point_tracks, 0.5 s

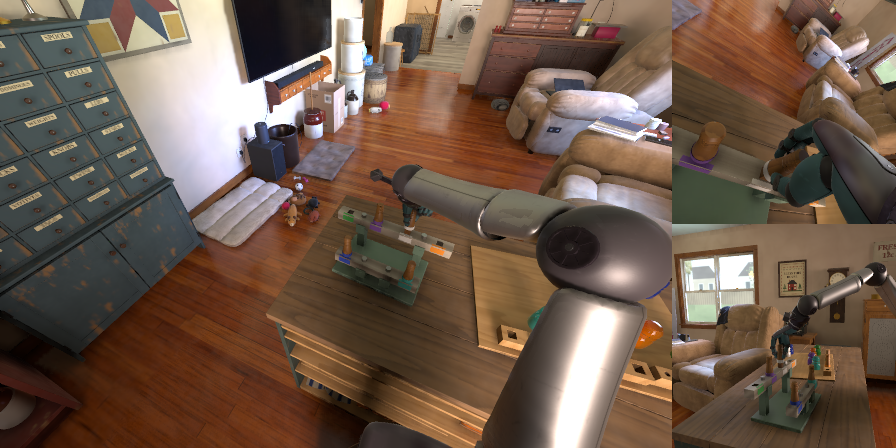R 224 -12 792, 1 72 70, 64 -54 55, 18, tips 16 32 123, 24 64 125, 6 66 125, -10 43 56, -22 42 51. Base. Camera 735, 0 -72 -69
0: (417.7, 186.7, 0.709)
1: (406.2, 222.5, 0.782)
2: (412.2, 215.8, 0.802)
3: (0.016, 0.032, 0.123)
4: (0.024, 0.064, 0.125)
5: (0.006, 0.066, 0.125)
6: (-0.010, 0.043, 0.056)
7: (-0.022, 0.042, 0.051)
base: (0.000, 0.000, 0.000)

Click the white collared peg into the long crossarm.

0: (416.6, 190.1, 0.716)
1: (406.6, 223.9, 0.793)
2: (410.2, 219.9, 0.806)
3: (0.020, 0.062, 0.110)
4: (0.021, 0.049, 0.119)
5: (0.006, 0.050, 0.118)
6: (-0.011, 0.043, 0.056)
